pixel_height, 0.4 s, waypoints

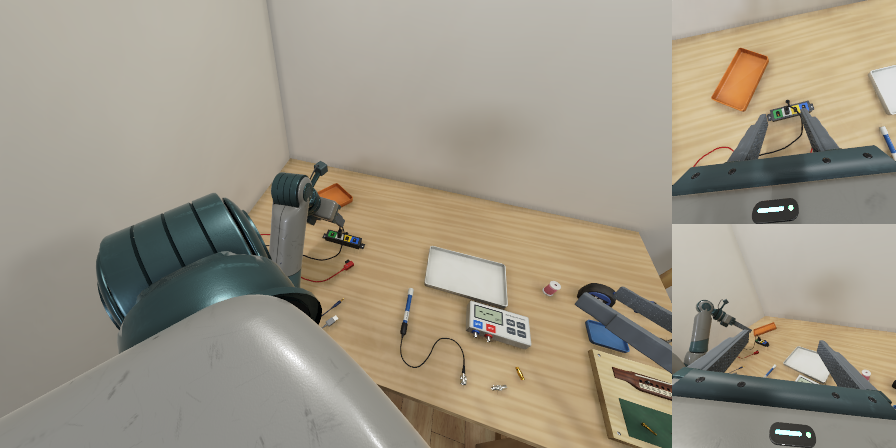R 436 422 207, -39 26 88, 88 38 28, 128. L -19 618 561, 29 84 45, 90 -7 -44, 62. Camera 763, 0 75 66, 100 0 0

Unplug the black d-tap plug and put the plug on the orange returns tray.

R607299342500500500500 L336221121484485515500
